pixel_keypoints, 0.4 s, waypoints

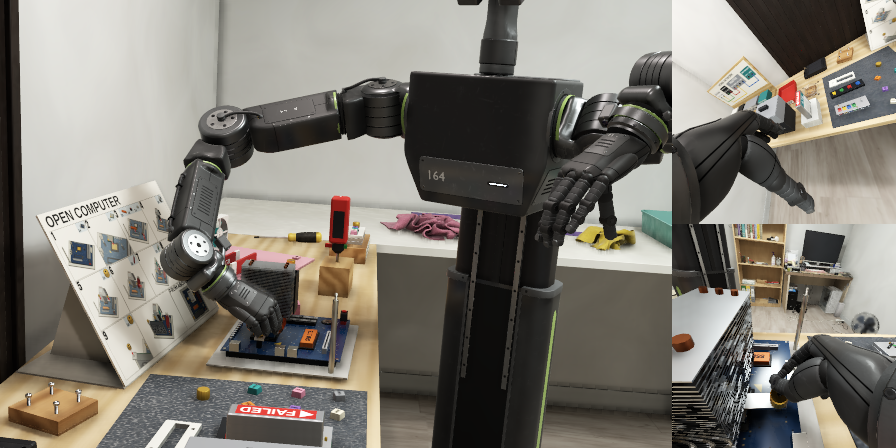R -118 184 1318, 21 72 66, 88 14 -45, 0, tips 21 37 102, 13 50 105, 5 36 57, -8 34 51, -18 33 46. L 274 10 848, -7 98 20, 89 -3 45, 81, tips 13 10 103, 18 -89 104, 3 -90 105, -11 -90 102, -24 -88 86. Base. Camera 513, 6 -98 -20

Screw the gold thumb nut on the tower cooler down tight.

R411572498425639499437644497t493495503i498505500m500501505r500500505l500499504 L752354500770510500704514500 B500500500
